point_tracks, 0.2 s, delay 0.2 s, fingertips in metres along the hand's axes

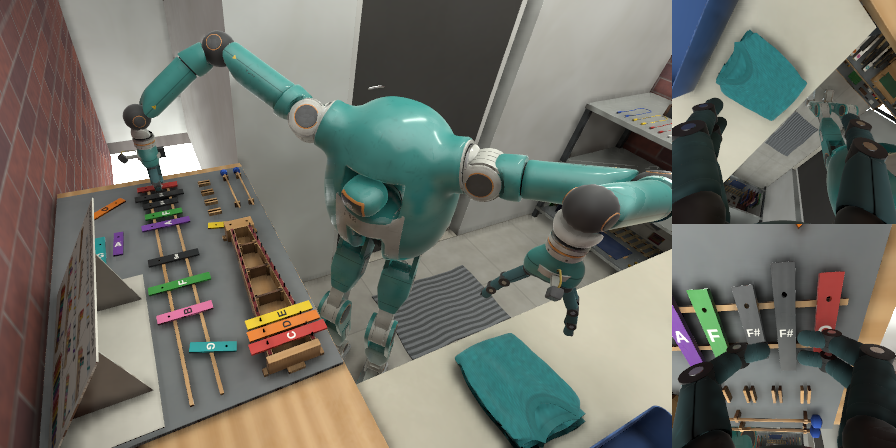R -565 -118 1257, -3 78 63, -42 -58 70, 27, tips 0 -23 130, 12 21 131, -12 21 131. L 356 155 733, -8 76 65, -89 -35 30, 126, tips 0 75 145, 12 -74 147, -12 -74 147. Base. Camera 1646, 8 -76 -65
0: (147.3, 152.4, 1.182)
1: (158.3, 189.8, 1.241)
2: (156.7, 182.3, 1.273)
3 thumb: (0.000, -0.023, 0.130)
4 index: (0.012, 0.021, 0.131)
5 middle: (-0.012, 0.021, 0.131)
10: (555.1, 261.6, 0.655)
11: (487.3, 290.7, 0.756)
12: (568.8, 323.2, 0.711)
13 thumb: (0.000, 0.075, 0.145)
14 index: (0.012, -0.074, 0.147)
15 middle: (-0.012, -0.074, 0.147)
base: (0.000, 0.000, 0.000)

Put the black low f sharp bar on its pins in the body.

0: (148.2, 155.8, 1.191)
1: (159.0, 192.8, 1.250)
2: (157.4, 185.1, 1.283)
10: (555.1, 261.9, 0.655)
11: (487.4, 290.8, 0.756)
12: (568.9, 323.4, 0.711)
